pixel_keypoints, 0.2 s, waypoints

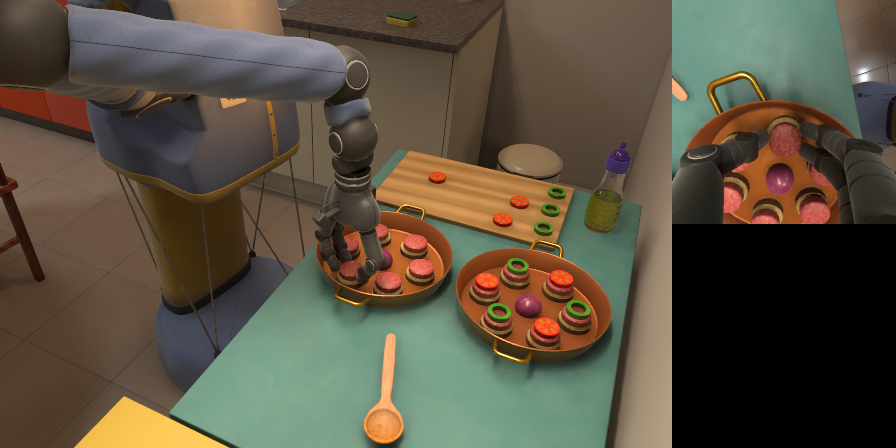R 28 77 1071, 0 81 59, -66 -44 61, 37, tips 0 -30 176, 15 28 178, -15 30 178. Base. Camera 729, 0 -81 -59

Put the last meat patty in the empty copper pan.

R515481500522570504507553496t500504499i500497499m500496499 B500500500
